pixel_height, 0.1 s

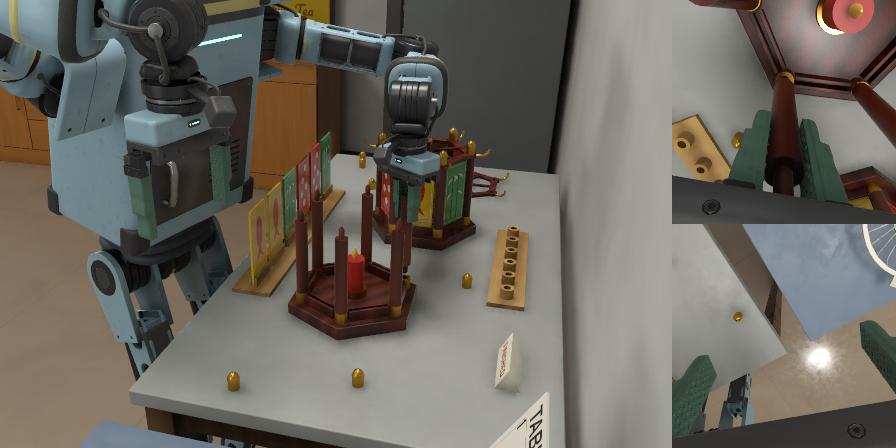R -172 318 736, 0 100 0, -54 0 -84, 110. L 131 509 1162, 1 100 0, -63 1 77, 21. Base. Camera 690, 0 42 91, 100 0 0

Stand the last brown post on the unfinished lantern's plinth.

R186208372500500500500 L405214176500500501479 B500500500
